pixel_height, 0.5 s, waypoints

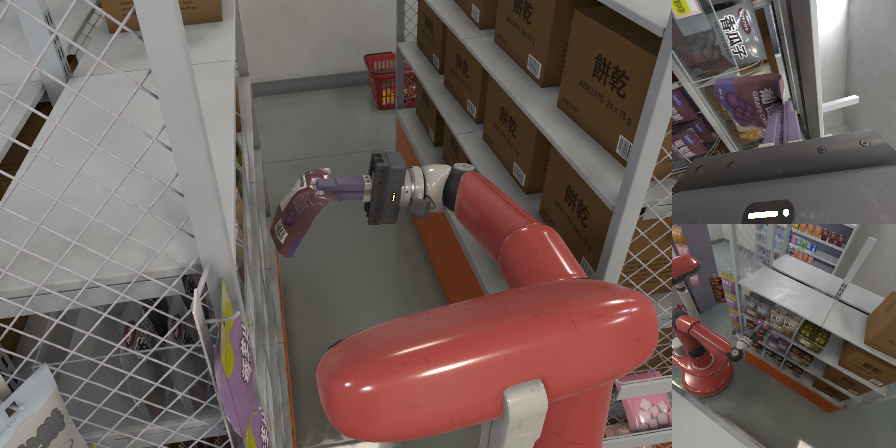R -47 505 758, -98 -14 -13, 14 -99 1, 2. Camera 917, -3 60 80, 100 6 0

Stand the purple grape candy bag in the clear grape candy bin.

R317270225500500500502
